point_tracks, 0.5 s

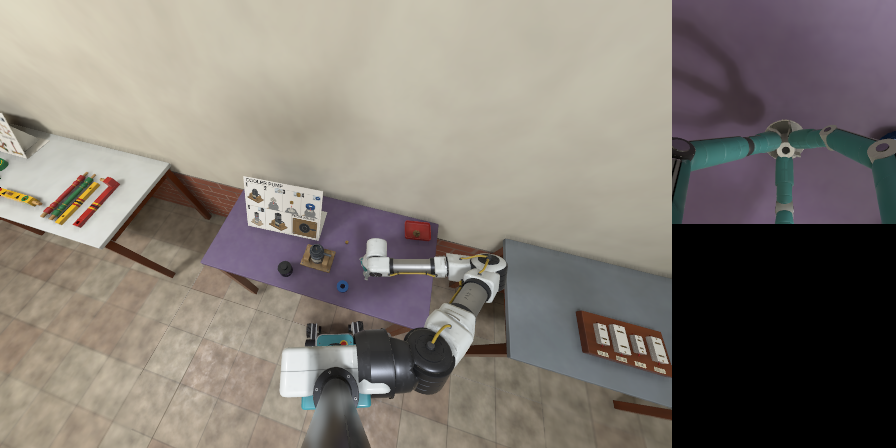R 158 238 1182, 0 48 88, -99 15 -8, 10, tips 0 -10 199, 10 5 199, -11 7 200. Base. Camera 1215, 0 -48 -88
0: (370.0, 263.2, 1.077)
1: (369.8, 270.7, 1.183)
2: (364.0, 271.7, 1.181)
3: (0.000, -0.010, 0.199)
4: (0.010, 0.005, 0.199)
5: (-0.011, 0.007, 0.200)
base: (0.000, 0.000, 0.000)

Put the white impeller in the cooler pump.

0: (353.4, 247.8, 0.998)
1: (353.9, 257.5, 1.104)
2: (349.6, 258.1, 1.103)
3: (0.000, -0.003, 0.196)
4: (0.001, 0.002, 0.196)
5: (-0.002, 0.001, 0.196)
